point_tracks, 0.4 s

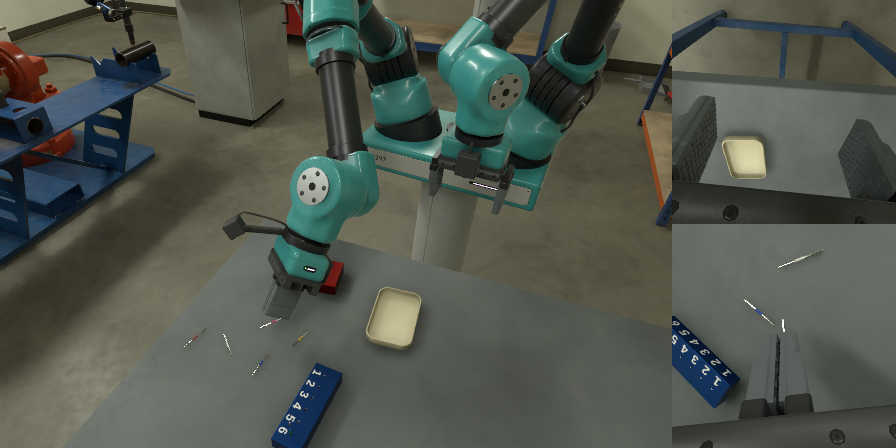R -85 121 678, -39 90 20, -33 -34 88, 1. L 214 -50 765, 0 78 62, 88 30 -38, 94. Camera 574, 0 -78 -62
0: (308.2, 232.6, 0.654)
1: (278.5, 309.9, 0.669)
2: (275.3, 302.8, 0.687)
10: (479.2, 125.6, 0.690)
11: (500.5, 202.3, 0.743)
12: (432.2, 183.3, 0.786)

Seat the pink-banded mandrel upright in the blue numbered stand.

0: (289.2, 241.5, 0.606)
1: (273.8, 328.3, 0.624)
2: (279.7, 322.7, 0.643)
10: (479.2, 125.7, 0.690)
11: (500.5, 202.3, 0.743)
12: (432.2, 183.3, 0.786)
